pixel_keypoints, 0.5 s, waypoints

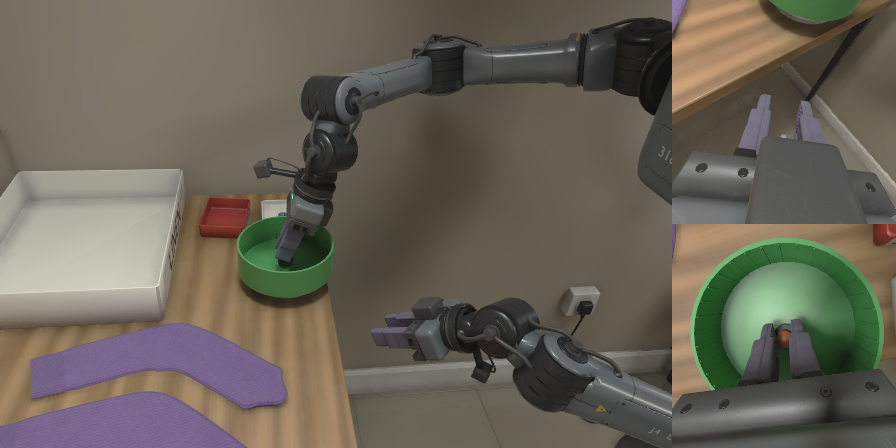R -91 45 971, -39 78 49, -7 -56 83, 17. L 82 170 875, -69 16 71, 60 -42 68, 30. Base. Camera 649, 5 -83 -56

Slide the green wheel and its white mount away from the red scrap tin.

R474457501449543508449533494 L612654499558644500542670499 B500501500
